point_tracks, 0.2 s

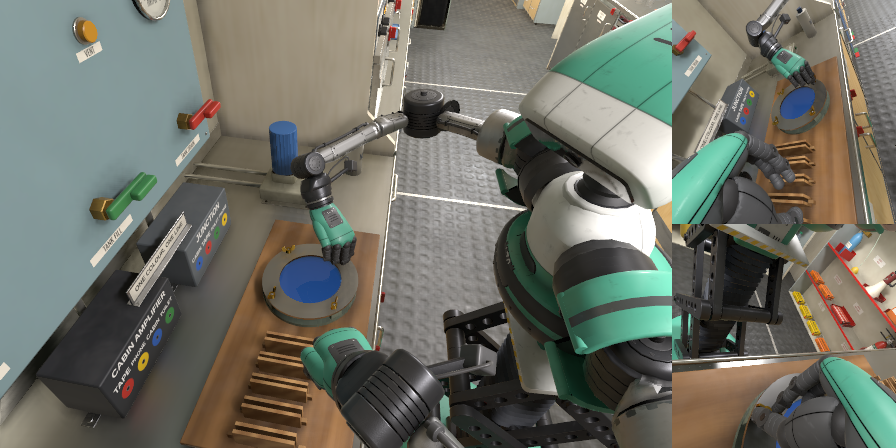R 7 77 898, -4 74 68, 59 57 -58, 0, tips 39 40 123, 21 56 126, 6 43 74, -10 40 66, -21 39 59. L 16 211 514, -3 74 68, 34 64 -69, 25, tips 15 -27 124, 23 -67 126, 6 -68 125, -10 -40 66, -22 -39 59. Base. Camera 722, 4 -74 -68
0: (340.7, 217.3, 0.817)
1: (335.4, 254.3, 0.904)
2: (340.6, 259.7, 0.892)
3: (0.039, 0.040, 0.123)
4: (0.021, 0.056, 0.126)
5: (0.006, 0.043, 0.074)
6: (-0.010, 0.040, 0.066)
7: (-0.021, 0.039, 0.059)
10: (353.3, 335.4, 0.433)
11: (353.6, 403.0, 0.499)
12: (341.1, 370.4, 0.530)
13: (0.015, -0.027, 0.124)
14: (0.023, -0.067, 0.126)
15: (0.006, -0.068, 0.125)
16: (-0.010, -0.040, 0.066)
17: (-0.022, -0.039, 0.059)
base: (0.000, 0.000, 0.000)

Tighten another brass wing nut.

0: (340.4, 217.0, 0.818)
1: (335.8, 253.6, 0.906)
2: (339.7, 259.6, 0.893)
3: (0.038, 0.038, 0.124)
4: (0.022, 0.055, 0.125)
5: (0.006, 0.044, 0.074)
10: (353.7, 335.5, 0.433)
11: (354.0, 403.0, 0.499)
12: (341.4, 370.5, 0.530)
14: (0.024, -0.067, 0.125)
16: (-0.010, -0.041, 0.065)
17: (-0.021, -0.039, 0.059)
base: (0.000, 0.000, 0.001)
